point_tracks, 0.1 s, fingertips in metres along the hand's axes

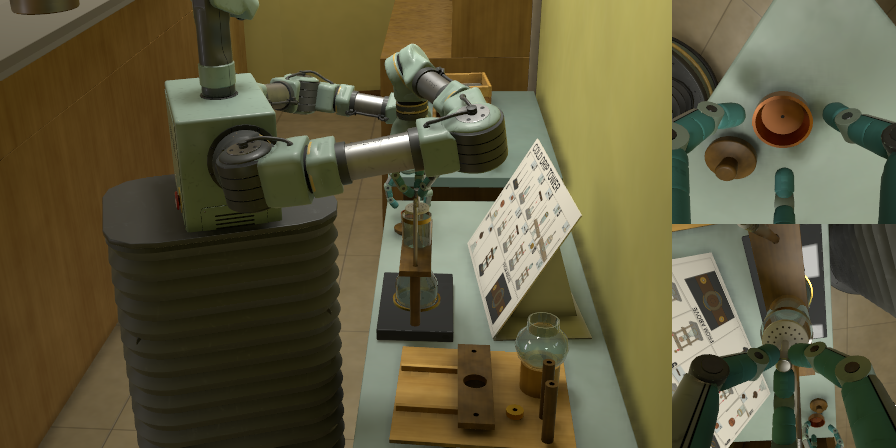R 157 -69 1695, 9 90 43, -69 -25 68, 9, tips 0 -13 147, 11 6 147, -11 7 146. L 193 -55 2204, 4 91 42, 45 -39 80, 70, tips 0 43 147, 37 -21 146, -37 -21 146. Base. Camera 933, -4 -91 -42
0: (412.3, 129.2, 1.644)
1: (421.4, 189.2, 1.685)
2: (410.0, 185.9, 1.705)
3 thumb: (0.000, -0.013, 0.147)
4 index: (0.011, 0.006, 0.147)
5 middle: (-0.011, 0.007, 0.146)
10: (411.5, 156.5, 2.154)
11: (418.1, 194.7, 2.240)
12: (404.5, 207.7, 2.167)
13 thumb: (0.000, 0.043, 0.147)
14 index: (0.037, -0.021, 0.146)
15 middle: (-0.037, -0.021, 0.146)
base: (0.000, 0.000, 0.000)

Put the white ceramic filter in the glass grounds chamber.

0: (411.8, 136.0, 1.649)
1: (419.0, 195.1, 1.693)
2: (411.3, 192.8, 1.707)
3 thumb: (0.000, -0.008, 0.145)
4 index: (0.005, 0.002, 0.144)
5 middle: (-0.006, 0.004, 0.143)
10: (411.5, 156.5, 2.154)
11: (418.1, 194.8, 2.240)
12: (404.5, 207.7, 2.168)
14 index: (0.037, -0.022, 0.146)
15 middle: (-0.038, -0.021, 0.146)
